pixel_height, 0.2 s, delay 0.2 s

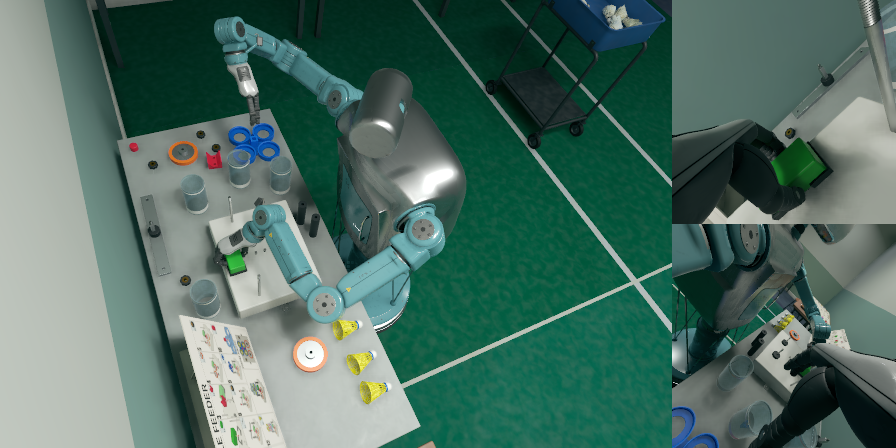R -128 1028 1019, -1 100 0, 41 0 -91, 96, tips 15 -12 123, 21 106 124, 4 106 125. L -142 1237 613, -1 100 -1, 92 1 40, 39, tips 14 -18 124, 21 -72 125, 4 -72 125. Base. Camera 1330, 11 85 52, 99 -13 0

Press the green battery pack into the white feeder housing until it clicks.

R248107301500500500500 L233260067500500498485t503466490i499520494m500511497 B500500500
